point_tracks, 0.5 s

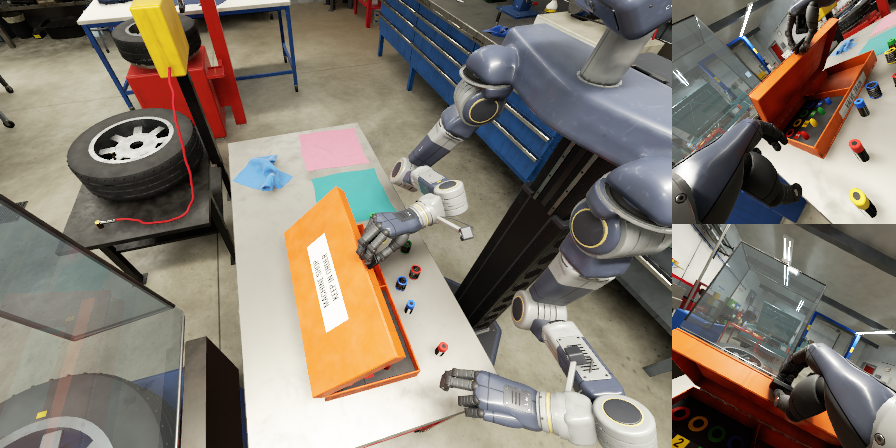R 77 79 681, -56 78 29, -71 -27 -66, 9, tips 17 36 121, 22 58 122, 6 63 123, -10 41 62, -21 39 56. L 256 334 609, -31 50 81, 88 47 5, 60, tips 15 -10 125, 23 -87 126, 6 -84 125, -10 -40 65, -22 -39 59. Base. Camera 817, -1 -63 -77
0: (402.9, 216.4, 0.647)
1: (373.3, 259.5, 0.691)
2: (365.1, 257.0, 0.672)
3: (0.017, 0.036, 0.121)
4: (0.022, 0.058, 0.122)
5: (0.006, 0.063, 0.123)
6: (-0.010, 0.041, 0.062)
7: (-0.021, 0.039, 0.056)
10: (509.5, 386.1, 0.511)
11: (480.1, 398.6, 0.611)
12: (445.6, 381.0, 0.607)
13: (0.015, -0.010, 0.125)
14: (0.023, -0.087, 0.126)
15: (0.006, -0.084, 0.125)
16: (-0.010, -0.040, 0.065)
17: (-0.022, -0.039, 0.059)
base: (0.000, 0.000, 0.000)

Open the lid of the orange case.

0: (361.9, 204.5, 0.582)
1: (340.8, 253.8, 0.637)
2: (332.7, 252.8, 0.626)
3: (0.019, 0.061, 0.111)
4: (0.021, 0.047, 0.119)
5: (0.005, 0.046, 0.116)
6: (-0.010, 0.041, 0.058)
7: (-0.021, 0.041, 0.052)
10: (511.0, 370.4, 0.525)
11: (490.7, 387.6, 0.620)
12: (456.1, 376.6, 0.620)
13: (0.015, -0.014, 0.124)
14: (0.023, -0.081, 0.125)
15: (0.006, -0.081, 0.125)
16: (-0.010, -0.041, 0.066)
17: (-0.021, -0.039, 0.059)
